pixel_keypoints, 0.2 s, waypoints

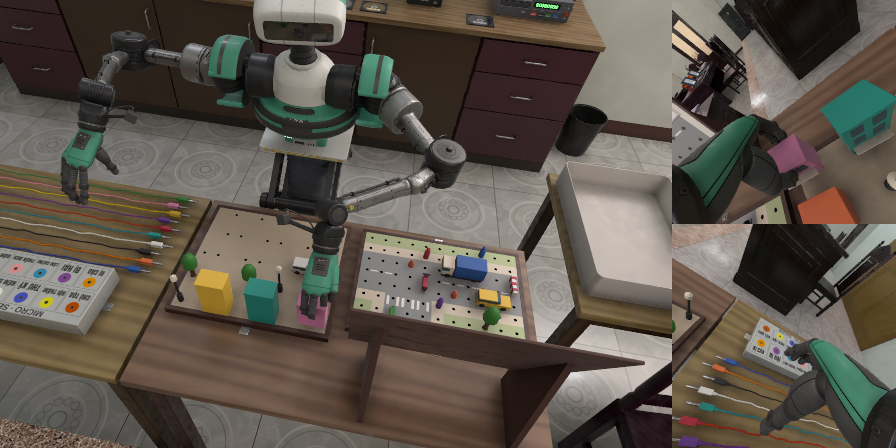R -586 -97 1094, -6 68 73, -34 67 -66, 96, tips 15 -12 123, 21 106 124, 4 106 125, -13 107 122, -28 104 102. L -54 179 1020, -5 68 73, 18 -71 68, 38, tips 15 -20 124, 24 -73 126, 7 -73 125, -10 -40 60, -21 -40 54. Base. Camera 1790, 5 -68 -73

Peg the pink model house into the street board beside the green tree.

R247381500t500500500i500500500r500500500l500500500 L492559483492596480489620489t501480496i499511498m500509498r500499497l500500499 B500500500
